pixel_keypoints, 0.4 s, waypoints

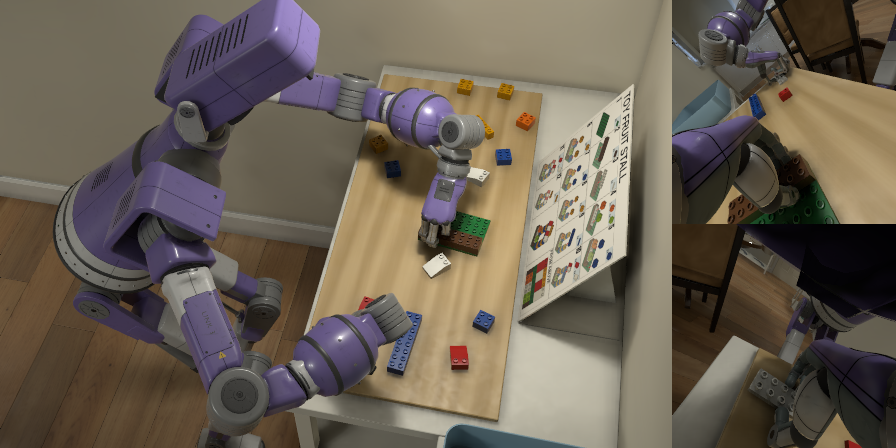R -7 262 1690, 5 61 79, -92 -29 28, 17, tips 16 23 106, 17 66 107, 7 44 73, -10 40 64. L 202 15 1831, 6 62 78, 38 -74 55, 25, tips 15 -25 124, 24 -65 125, 6 -65 124, -10 -43 56. Base. Camera 1498, -5 -61 -79

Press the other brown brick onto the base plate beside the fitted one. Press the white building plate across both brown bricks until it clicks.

R493655500501707501491702499t501506499i501493499m500500496r500500496 L598452500599500498594517502t503465486i497517494m499515494r500500500
